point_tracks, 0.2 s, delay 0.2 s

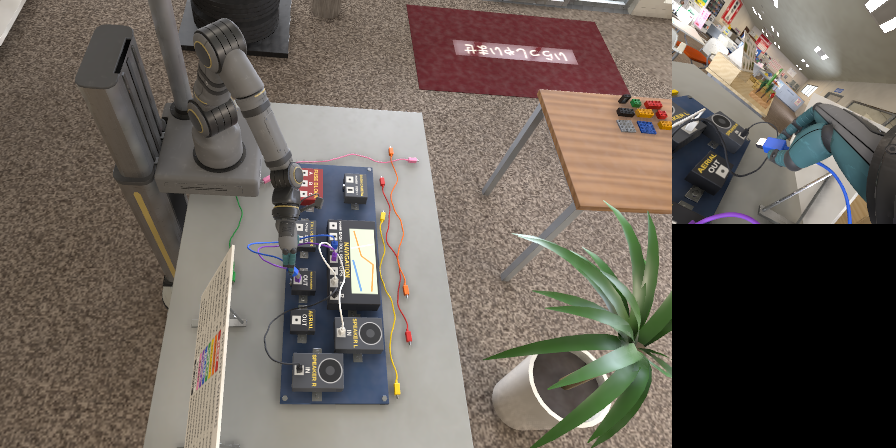R -106 104 1072, -1 86 51, 0 51 -86, 6, tips 14 26 104, 14 51 105, 6 38 52. Base. Camera 1184, 11 -51 -85
0: (288.3, 223.3, 1.011)
1: (290.9, 263.7, 1.083)
2: (289.9, 270.2, 1.060)
3: (0.014, 0.026, 0.104)
4: (0.014, 0.051, 0.105)
5: (0.006, 0.038, 0.052)
base: (0.000, 0.000, 0.000)

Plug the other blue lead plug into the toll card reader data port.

0: (288.9, 223.1, 1.012)
1: (291.3, 264.3, 1.082)
2: (290.6, 269.3, 1.064)
3: (0.015, 0.037, 0.101)
4: (0.015, 0.040, 0.101)
base: (-0.029, -0.006, 0.079)
